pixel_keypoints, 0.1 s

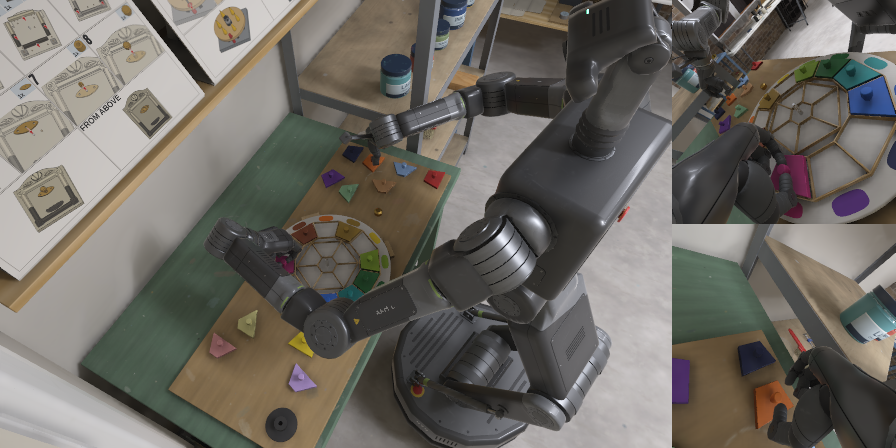R 111 -200 1368, 6 57 82, -9 -81 58, 14, tips 17 26 107, 17 68 108, 7 43 74, -10 41 66, -22 39 60. L -131 100 1166, 6 57 82, -81 50 -30, 2, tips 18 -34 106, 19 -57 108, 7 -45 62, -10 -43 56, -22 -42 51. Base. Camera 1051, -6 -57 -82

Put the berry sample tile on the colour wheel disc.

R537356505537410503536393506t500500500i501501500m500500500r500500499l500500500 L440518501446559502450554500t500495498i501507496m500501501r500500500l500500500
